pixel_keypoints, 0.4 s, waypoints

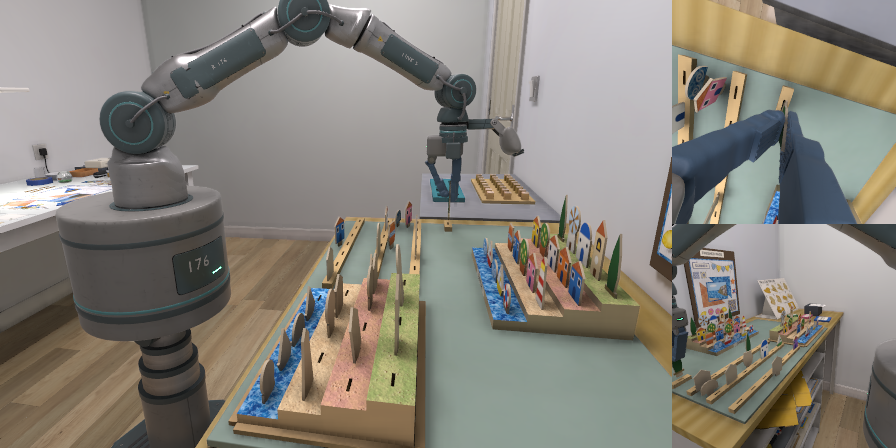R 282 -68 1035, 3 96 29, 98 3 -20, 2. Base. Camera 335, -3 -96 -29

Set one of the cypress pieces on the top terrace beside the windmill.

R605370349600454354607455355 B500500500
